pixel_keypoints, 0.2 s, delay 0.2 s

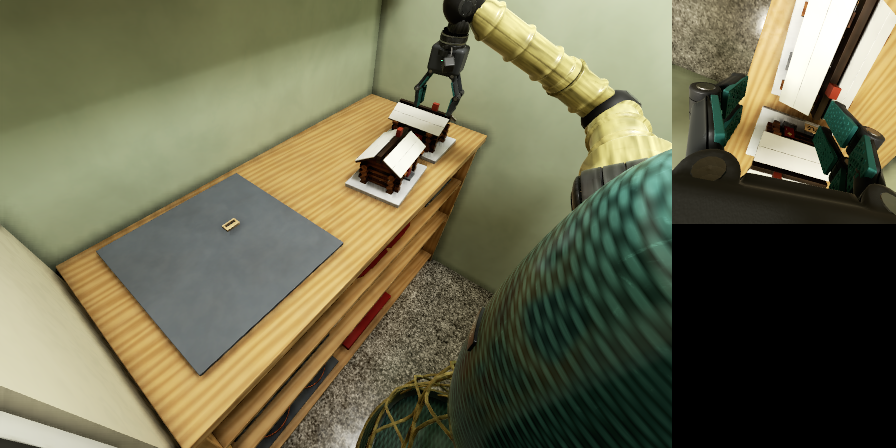R 274 -332 843, -4 69 73, -84 -41 35, 80. Base. Camera 639, 3 -69 -73

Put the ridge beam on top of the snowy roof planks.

R627241477633321475592305483 B500500500
